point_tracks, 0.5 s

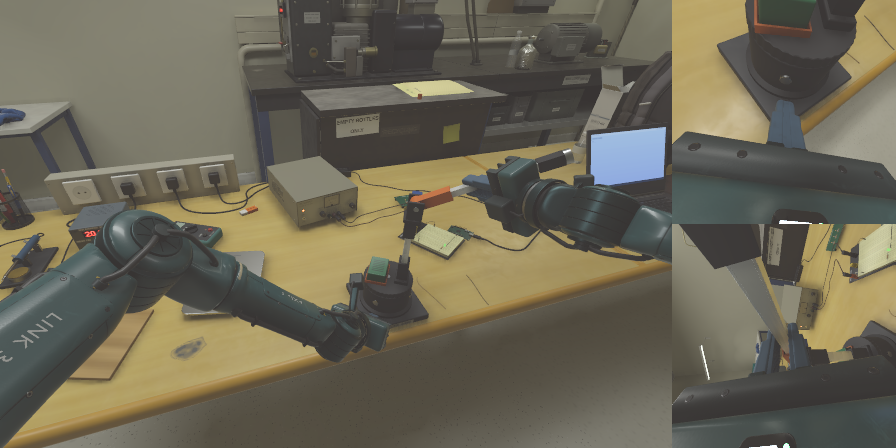R 242 -68 565, -32 -28 90, 45 79 41, 12. L 78 207 690, 37 15 92, 88 27 -40, 0. Base. Head 3 34. Camera 1354, 0 -83 -56
0: (531.2, 199.6, 0.457)
1: (469.2, 177.1, 0.559)
2: (474.2, 192.4, 0.572)
10: (353.6, 326.5, 0.580)
11: (375.5, 320.4, 0.686)
12: (367.0, 316.8, 0.694)
base: (0.000, 0.000, 0.000)
head: (0.052, 0.600)

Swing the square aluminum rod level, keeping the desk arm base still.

0: (533.6, 203.3, 0.527)
1: (466.8, 180.3, 0.606)
2: (467.0, 192.8, 0.621)
10: (353.7, 327.0, 0.581)
11: (375.7, 321.1, 0.687)
12: (367.0, 317.4, 0.695)
